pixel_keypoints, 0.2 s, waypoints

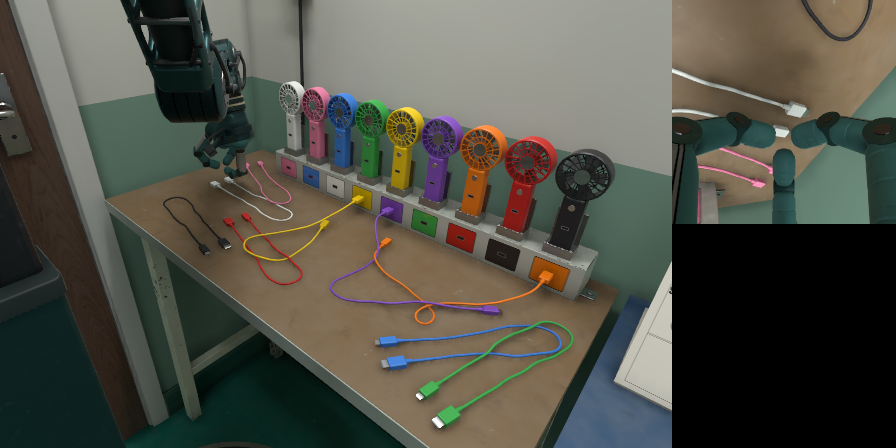R -256 -126 959, -33 62 71, -65 -69 31, 15, tips 0 -17 136, 13 8 136, -13 8 136. Base. Camera 439, 1 -86 -50

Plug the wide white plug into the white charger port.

R395355500392426499382408501t500500505i500500500m500500500
